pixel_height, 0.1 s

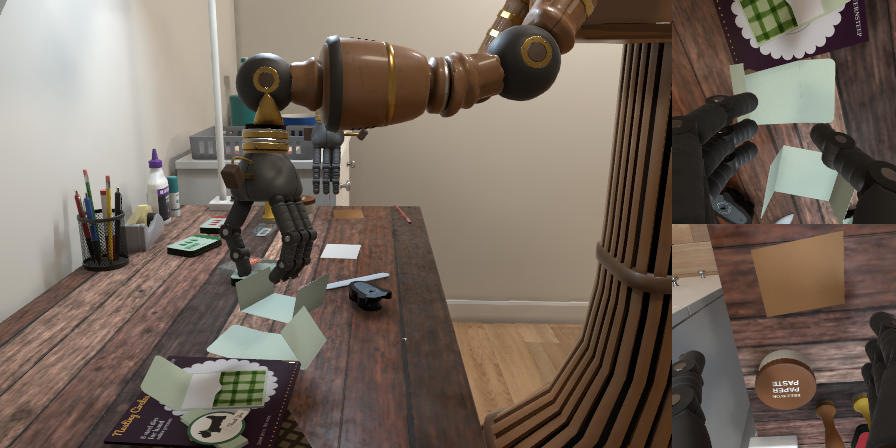R -21 295 1476, 0 100 0, -7 0 -100, 126, tips 0 -75 145, 23 74 147, 0 74 147, -23 74 147. L -95 263 758, -3 98 -19, -91 6 42, 42, tips 0 31 145, 23 -29 147, 0 -29 147, -23 -29 147. Camera 372, 0 26 96, 100 1 0

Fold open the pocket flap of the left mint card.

L247273098499487502501t500501501i500499500m500499500r500499500
